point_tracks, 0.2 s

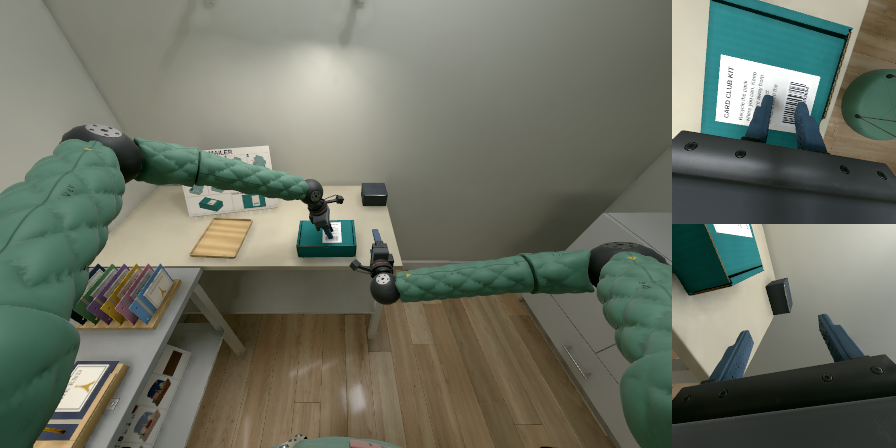R 137 66 829, -2 -56 83, 0 -83 -56, 80. L -23 35 929, 31 69 65, 1 68 -73, 28. Base. Head 0 42. Camera 1541, 0 -74 -68
0: (379.2, 265.3, 0.730)
1: (372.1, 251.9, 0.857)
2: (374.6, 230.0, 0.801)
10: (318.6, 209.8, 0.851)
11: (329.1, 236.0, 0.912)
12: (329.2, 227.6, 0.947)
base: (0.000, 0.000, 0.000)
head: (0.000, 0.734)

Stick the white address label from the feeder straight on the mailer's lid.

0: (379.3, 265.2, 0.731)
1: (372.2, 251.8, 0.858)
2: (374.7, 230.0, 0.802)
10: (318.7, 210.9, 0.855)
11: (329.2, 237.0, 0.915)
12: (329.3, 228.5, 0.950)
head: (0.002, 0.734)
